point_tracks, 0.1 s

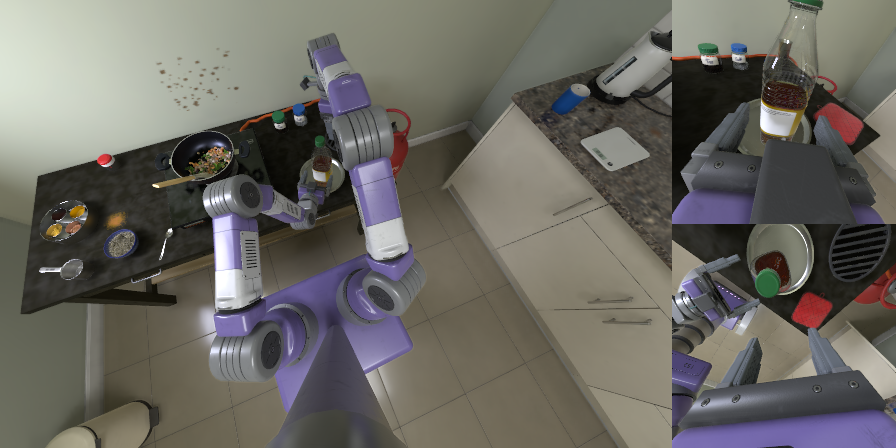R 4 -320 744, 14 41 90, 33 -88 35, 66. L -72 -190 909, 19 -78 59, 98 19 -7, 94. Camera 917, 0 -37 -93
0: (330.3, 93.0, 0.636)
1: (331.8, 136.3, 0.729)
2: (340.3, 117.5, 0.758)
10: (309.5, 197.3, 0.838)
11: (331.0, 178.5, 0.905)
12: (303.6, 173.7, 0.913)

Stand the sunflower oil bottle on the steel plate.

0: (330.9, 92.7, 0.635)
1: (332.4, 136.1, 0.728)
2: (340.9, 117.3, 0.757)
10: (308.4, 199.8, 0.829)
11: (330.2, 180.6, 0.896)
12: (302.6, 175.7, 0.904)
